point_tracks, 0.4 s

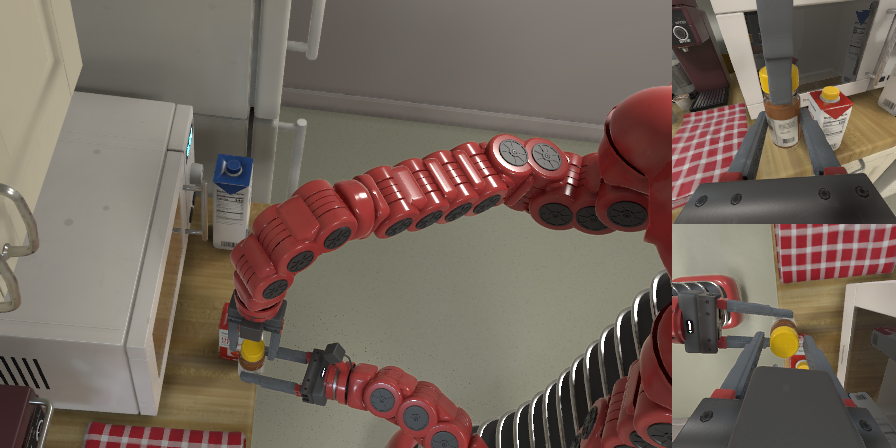R -134 201 1182, -14 61 78, -97 -24 1, 52. L -139 235 1229, -95 -14 26, 28 -76 59, 42. Camera 1280, 14 -57 -81
0: (256.3, 309.1, 1.088)
1: (273.7, 352.4, 1.181)
2: (230.5, 341.8, 1.182)
10: (319.8, 376.4, 1.198)
11: (258.4, 346.4, 1.247)
12: (245.8, 378.6, 1.211)

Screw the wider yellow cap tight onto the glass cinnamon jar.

0: (255.1, 311.8, 1.084)
1: (271.9, 338.5, 1.195)
2: (231.0, 355.1, 1.168)
10: (320.1, 376.3, 1.198)
11: (257.7, 348.8, 1.244)
12: (247.1, 375.8, 1.214)
